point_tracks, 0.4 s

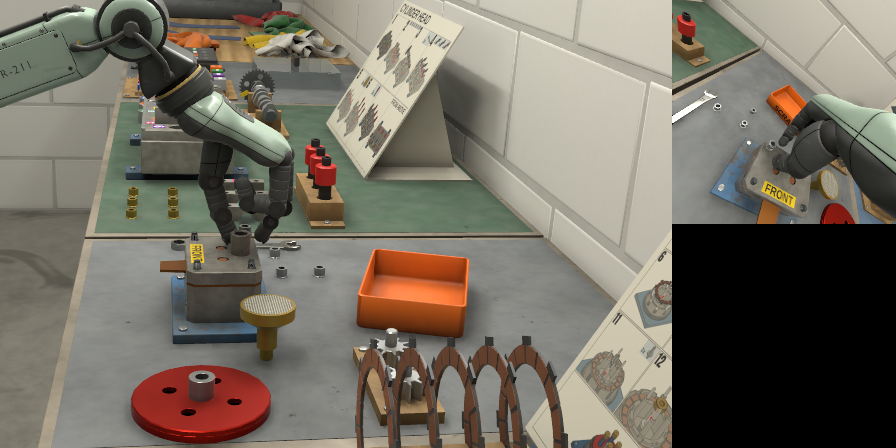R -102 5 1120, -5 95 31, 99 0 16, 7, tips 18 38 149, 21 74 150, 8 53 90, -14 48 80. Camera 452, 5 -95 -31
0: (248.4, 124.2, 1.083)
1: (234.1, 227.3, 1.118)
2: (257.6, 227.3, 1.123)
3: (0.018, 0.038, 0.149)
4: (0.021, 0.074, 0.150)
5: (0.008, 0.053, 0.090)
6: (-0.014, 0.048, 0.080)

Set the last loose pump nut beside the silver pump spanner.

0: (244.1, 121.1, 1.094)
1: (232.5, 223.4, 1.130)
2: (255.9, 223.7, 1.132)
3: (0.019, 0.038, 0.148)
